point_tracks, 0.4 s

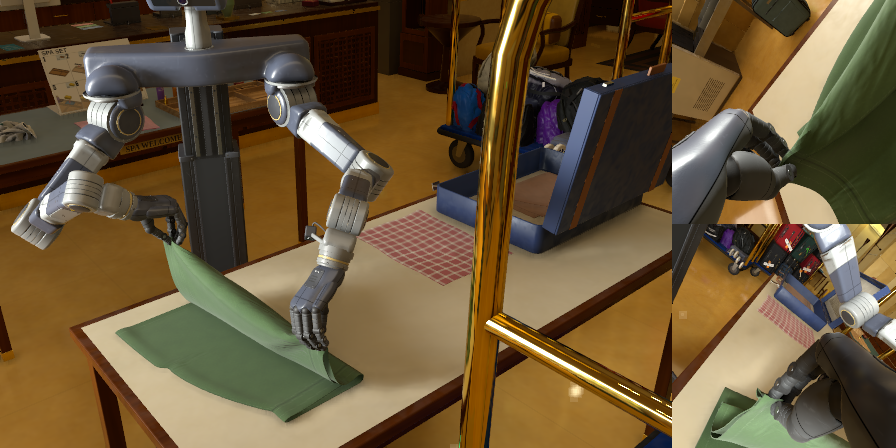R -356 27 1504, 28 76 58, 74 -56 38, 0, tips 13 35 123, 21 46 124, 5 48 126, -13 47 121, -28 49 109. L -30 213 1278, 22 93 28, 78 -34 52, 0, tips 17 -48 123, 20 -66 124, 3 -60 126, -12 -58 122, -28 -61 109. Base. Camera 866, -2 -90 -43
0: (148.3, 192.1, 1.434)
1: (168.4, 237.9, 1.500)
2: (176.0, 232.8, 1.508)
3: (0.013, 0.035, 0.123)
4: (0.021, 0.046, 0.124)
5: (0.005, 0.048, 0.126)
6: (-0.013, 0.047, 0.121)
7: (-0.028, 0.049, 0.109)
10: (303.5, 279.0, 1.244)
11: (323.0, 335.5, 1.283)
12: (314.5, 340.1, 1.273)
13: (0.017, -0.048, 0.123)
14: (0.020, -0.066, 0.124)
15: (0.003, -0.060, 0.126)
16: (-0.012, -0.058, 0.122)
17: (-0.028, -0.061, 0.109)
base: (0.000, 0.000, 0.000)

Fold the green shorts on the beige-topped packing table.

0: (129.6, 216.6, 1.425)
1: (153.3, 259.9, 1.495)
2: (160.7, 254.2, 1.501)
3: (0.020, 0.070, 0.105)
4: (0.018, 0.026, 0.113)
5: (0.005, 0.036, 0.118)
6: (-0.012, 0.047, 0.121)
10: (291.9, 293.0, 1.242)
11: (313.8, 349.1, 1.279)
12: (305.0, 353.9, 1.269)
13: (0.020, -0.081, 0.102)
14: (0.020, -0.050, 0.119)
15: (0.005, -0.045, 0.120)
